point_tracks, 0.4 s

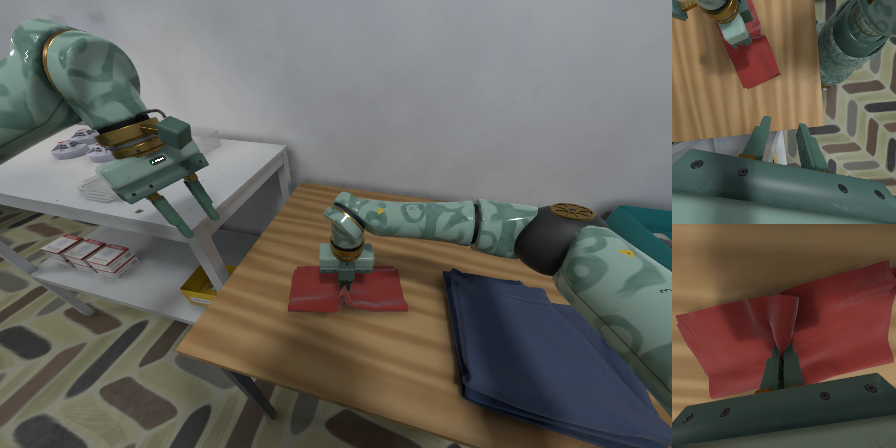R 21 146 540, -1 76 65, 100 1 0, 4. L -224 -4 366, 25 78 58, -56 60 -57, 36. Base. Head 0 40. Camera 1264, 0 -77 -64
0: (345.6, 249.4, 0.462)
1: (338.8, 283.6, 0.540)
2: (348.6, 283.7, 0.540)
10: (143.6, 149.4, 0.297)
11: (181.7, 231.1, 0.350)
12: (212.9, 210.6, 0.382)
base: (0.000, 0.000, 0.000)
head: (0.001, 0.698)

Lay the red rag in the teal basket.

0: (346.2, 237.7, 0.442)
1: (338.4, 275.0, 0.519)
2: (349.7, 275.1, 0.519)
10: (143.5, 149.4, 0.297)
11: (181.6, 231.1, 0.350)
12: (212.8, 210.7, 0.382)
